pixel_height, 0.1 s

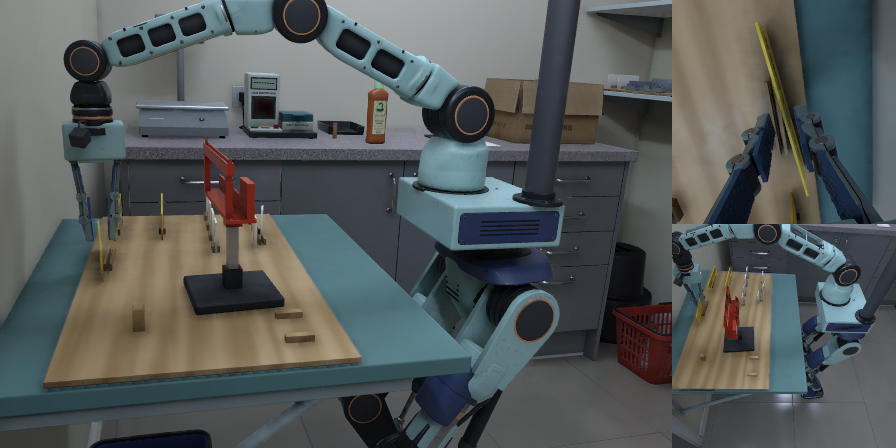R -396 303 1050, 2 100 0, -93 2 -36, 24. Base. Camera 380, 1 26 97, 100 -5 0

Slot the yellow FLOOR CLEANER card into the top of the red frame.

R100233064500500500500 B500500500
